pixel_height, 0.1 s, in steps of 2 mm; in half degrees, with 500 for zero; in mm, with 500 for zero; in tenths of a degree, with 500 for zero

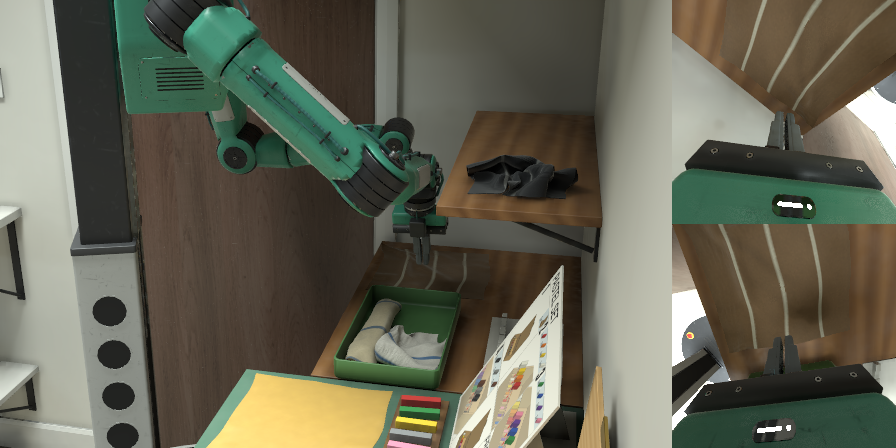R 178 751 1784, 9 98 16, 97 -5 -25, 4. L 172 727 1981, 20 96 20, -95 24 -22, 4. Base. Camera 1629, 0 35 94, 100 1 0

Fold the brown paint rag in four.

R422259437500500501536 L415217448502507504540 B500500500
